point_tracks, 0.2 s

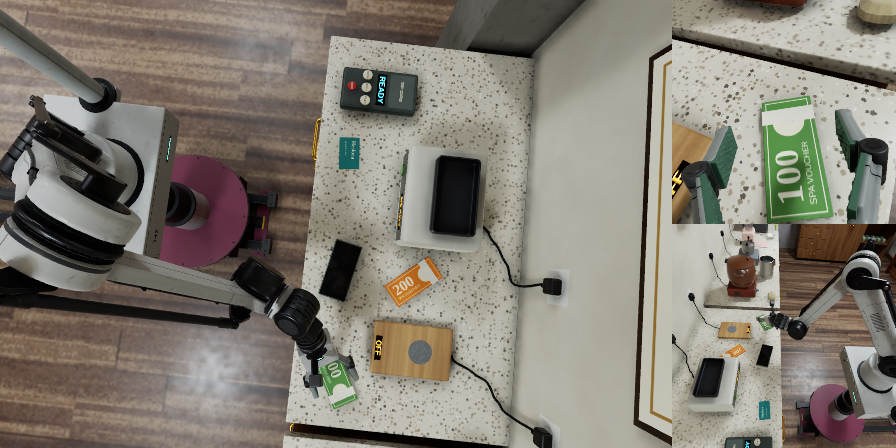R -2 379 945, 31 79 53, -92 39 -4, 88. Base. Camera 1039, 1 -9 -100
0: (317.3, 351.0, 0.882)
1: (355.0, 373.4, 0.947)
2: (313.1, 391.9, 0.943)
base: (0.000, 0.000, 0.000)

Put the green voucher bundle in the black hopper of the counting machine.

0: (317.4, 349.1, 0.914)
1: (353.8, 370.8, 0.980)
2: (313.2, 388.6, 0.975)
